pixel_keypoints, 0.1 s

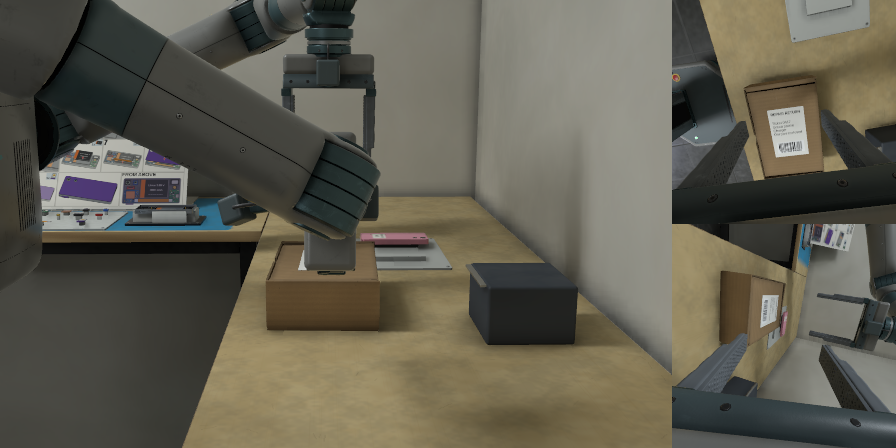R -1 -8 875, 3 8 100, 1 -100 8, 100. L -11 -82 1140, 0 98 20, 100 1 -2, 100. Base. Camera 335, 0 -98 -20

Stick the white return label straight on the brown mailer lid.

done
